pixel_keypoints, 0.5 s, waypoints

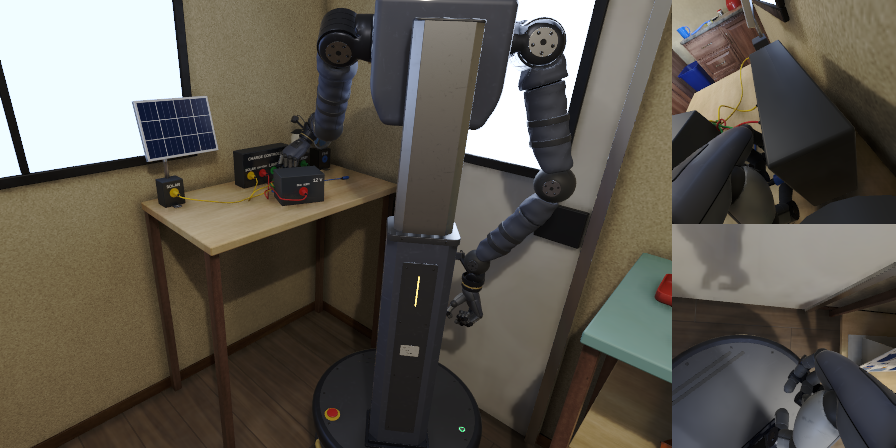R 361 306 1341, -65 74 19, 74 55 39, 10, tips 17 29 106, 17 65 108, 7 43 74, -10 41 66, -22 39 59. L -188 -203 1653, -20 83 52, 66 -29 70, 7, tips 17 -31 106, 18 -61 107, 6 -45 63, -10 -43 56, -22 -42 50. Base. Camera 1319, 3 -92 -40

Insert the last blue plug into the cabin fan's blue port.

R640604500609639499617648501t499500500i500500499m500500500r500500499l501500500 L459364481460405486451407485t500503500i499497501m500502511r500502507l501504508 B500500500
